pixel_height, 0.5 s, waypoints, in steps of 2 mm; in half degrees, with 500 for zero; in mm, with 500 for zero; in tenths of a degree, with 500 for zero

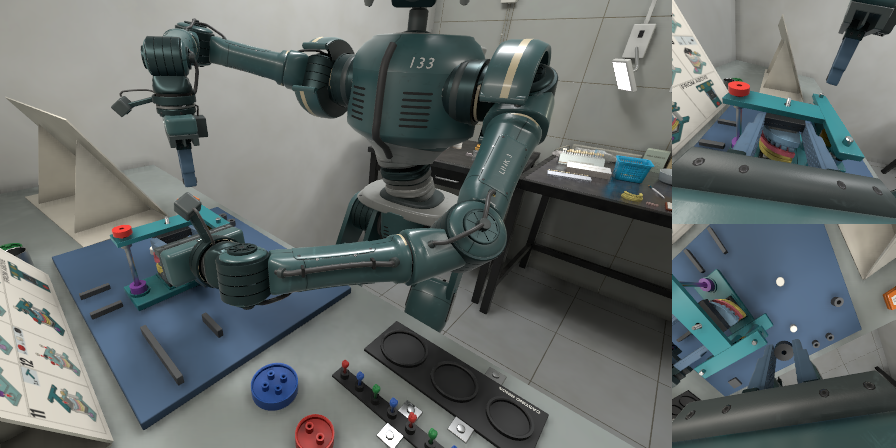R -278 230 626, 0 100 0, -46 0 89, 24. L -249 283 481, -71 18 69, 70 1 72, 51. Base. Camera 1249, 1 46 89, 100 -3 0

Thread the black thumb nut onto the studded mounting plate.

R164200511500391499477 L176238483500500500491 B500500500
